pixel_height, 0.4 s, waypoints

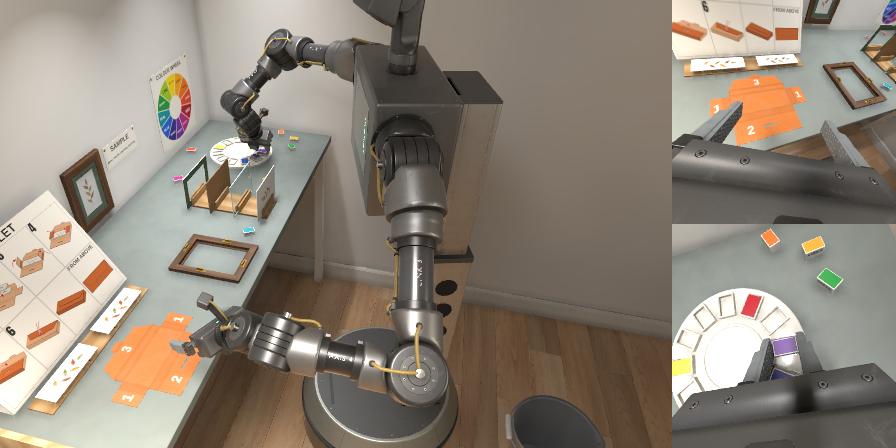R -251 921 1672, 13 81 57, 97 1 -22, 33. L -264 820 705, -65 54 53, 64 2 77, 110. Base. Camera 961, 2 61 80, 100 -3 0

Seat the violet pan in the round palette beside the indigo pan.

R261148038500500500511 L198327141
